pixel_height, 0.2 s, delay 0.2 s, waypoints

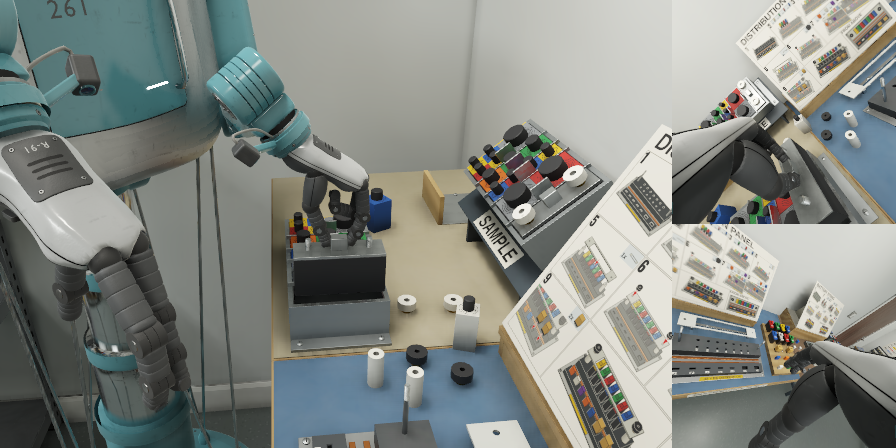R -147 240 301, 0 100 0, 77 0 -64, 96, tips 15 -12 123, 21 106 124, 4 106 125. L -1 363 660, 0 100 -1, -100 0 -10, 6, tips 15 -33 124, 15 -63 125, 7 -45 63. Base. Camera 512, 0 46 89, 100 1 0

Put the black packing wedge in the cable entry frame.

R113337272 L335235147493499499494t504470486i506530486m500500500 B500500500
